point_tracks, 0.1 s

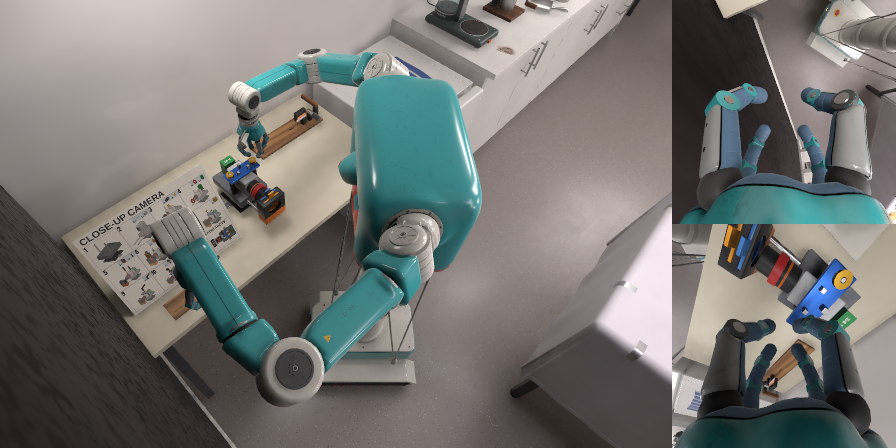R -263 -238 1349, -3 56 83, -58 -68 44, 30, tips 0 -22 123, 22 0 123, 0 21 123, -22 0 123. L -269 134 866, -4 56 83, 28 -79 55, 53, tips 0 33 123, 33 0 123, 0 -33 123, -33 0 123. Base. Camera 2064, 4 -56 -83
0: (248.5, 121.5, 1.249)
1: (257.7, 154.3, 1.338)
2: (250.1, 145.0, 1.360)
3: (0.000, -0.022, 0.123)
4: (0.022, 0.000, 0.123)
5: (0.000, 0.021, 0.123)
6: (-0.022, 0.000, 0.123)
10: (191.4, 259.4, 0.767)
11: (213.4, 272.6, 0.886)
12: (197.4, 303.3, 0.846)
13: (0.000, 0.033, 0.123)
14: (0.033, 0.000, 0.123)
15: (0.000, -0.033, 0.123)
16: (-0.033, 0.000, 0.123)
base: (0.000, 0.000, 0.000)

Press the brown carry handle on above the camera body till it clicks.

0: (250.2, 120.1, 1.255)
1: (259.3, 153.1, 1.343)
2: (251.5, 143.4, 1.366)
3: (0.000, -0.024, 0.123)
4: (0.024, 0.000, 0.123)
5: (0.000, 0.024, 0.123)
6: (-0.023, 0.000, 0.123)
10: (192.2, 259.3, 0.766)
11: (214.0, 272.5, 0.885)
12: (198.1, 303.2, 0.845)
14: (0.032, 0.000, 0.123)
